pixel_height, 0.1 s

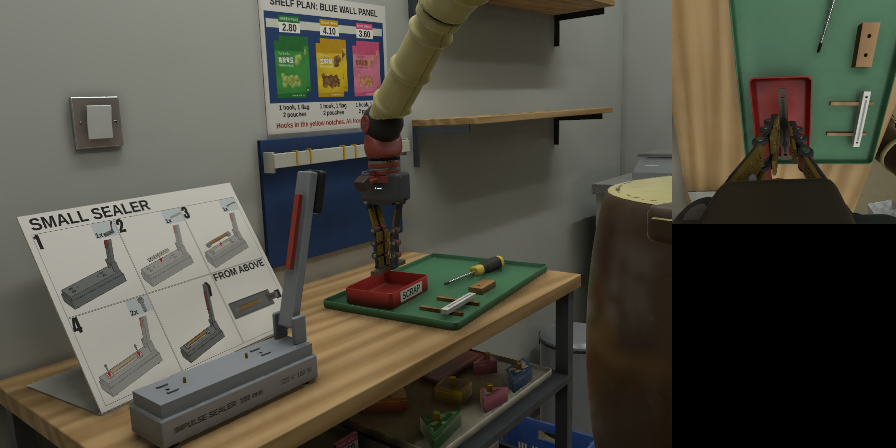R 91 295 1262, 0 100 -1, 83 -1 -56, 13. Camera 380, -1 17 99, 100 5 0

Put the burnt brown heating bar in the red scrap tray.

R387263075500501500494
